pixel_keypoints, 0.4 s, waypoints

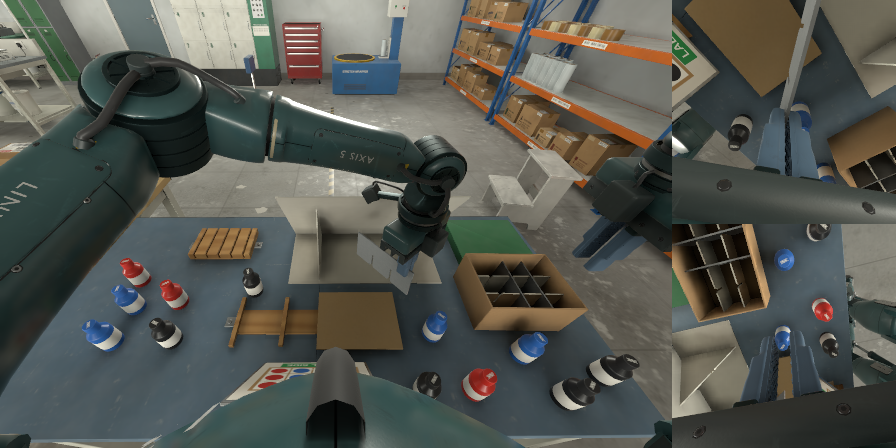R 350 44 340, 0 73 68, 0 68 -73, 13. L 127 80 458, 1 74 67, 76 -44 47, 2. Base. Head 0 43. Camera 585, 0 -73 -68

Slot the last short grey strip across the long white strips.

R834437499745533500763562500 L582490499573557502564569497 B493465466 E501500
